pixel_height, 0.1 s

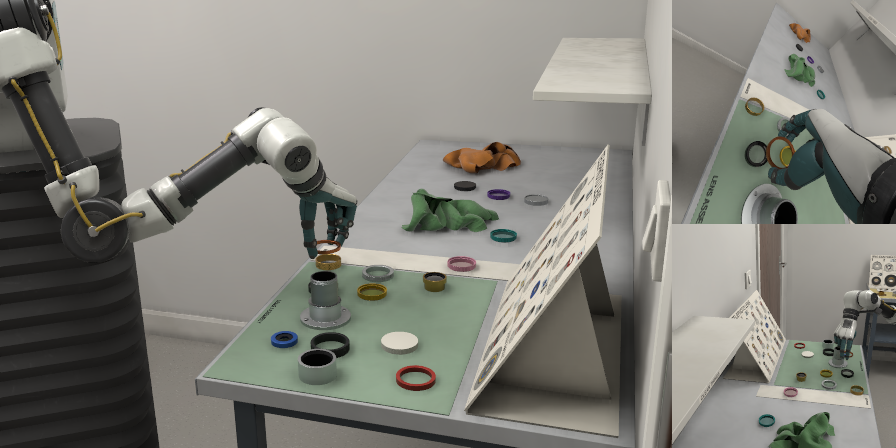R -37 507 1282, 0 100 0, 57 0 82, 48, tips 15 15 125, 24 77 125, 6 78 125, -10 43 56, -22 41 51. Base. Camera 604, -1 34 94, 100 3 0

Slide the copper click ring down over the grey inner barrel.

R322252101500512500485t500513499i499494499m500493498r500500500l500500500 B500500500
